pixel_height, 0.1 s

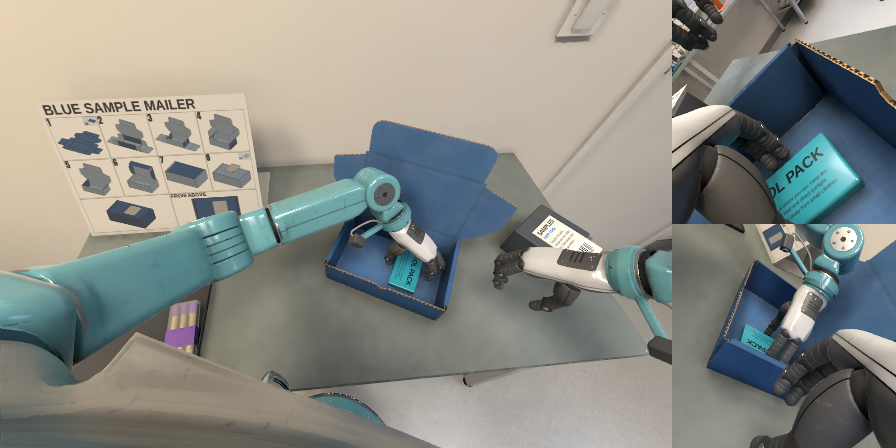R 306 448 183, 0 100 0, -72 0 69, 42, tips 15 18 124, 21 75 125, 4 75 126. L 161 561 288, 0 100 0, -92 0 39, 71, tips 15 -4 124, 21 -91 126, 4 -89 125. Base. Head 18 54. Camera 579, 0 81 59, 100 0 0

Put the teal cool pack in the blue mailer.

R518291130t500500500i500500500 L409263035500500500502t500500500i500501500m500495500 B500500500
